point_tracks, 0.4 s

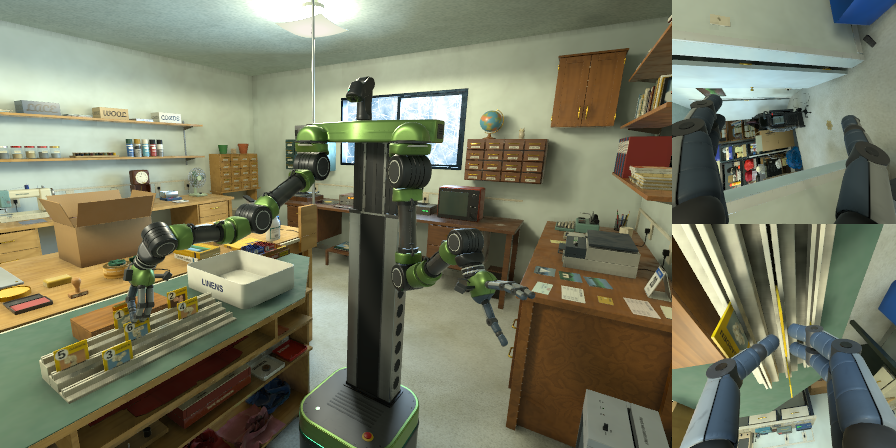R -567 261 994, -10 99 -6, 82 5 -57, 10, tips 0 -14 146, 12 13 147, -12 13 147. L 419 222 827, 30 50 -81, -11 86 49, 126, tips 0 75 145, 12 -74 147, -12 -74 147. Base. Camera 587, 1 -98 -22
0: (140.8, 272.7, 1.001)
1: (132.7, 314.0, 1.003)
2: (138.0, 316.1, 0.986)
3: (0.000, -0.014, 0.146)
4: (0.012, 0.013, 0.147)
5: (-0.012, 0.013, 0.147)
10: (479.8, 284.2, 0.925)
11: (501.5, 338.6, 0.863)
12: (523.8, 293.2, 0.792)
13: (0.000, 0.075, 0.145)
14: (0.012, -0.074, 0.147)
15: (-0.012, -0.074, 0.147)
base: (0.000, 0.000, 0.000)

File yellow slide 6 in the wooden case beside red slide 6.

0: (141.2, 276.5, 1.004)
1: (134.0, 318.0, 1.002)
2: (137.5, 319.4, 0.991)
3: (0.000, -0.005, 0.146)
4: (0.012, 0.004, 0.147)
5: (-0.012, 0.004, 0.147)
10: (479.7, 284.3, 0.925)
11: (501.5, 338.6, 0.863)
12: (523.7, 293.2, 0.792)
